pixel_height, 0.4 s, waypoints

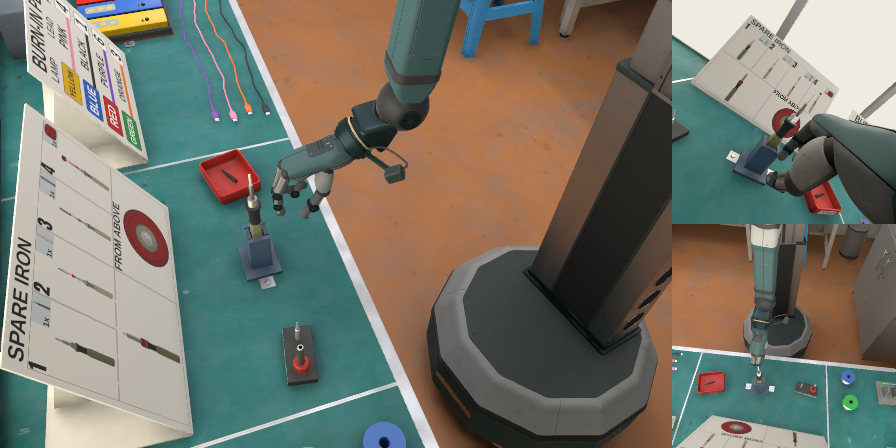R -52 739 653, -25 96 -15, -96 -27 -11, 12, tips 15 28 125, 15 65 126, 7 44 74. Camera 840, 2 76 65, 100 -2 0

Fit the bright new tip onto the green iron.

R294254107454517495499t500499500i500501500m500500500
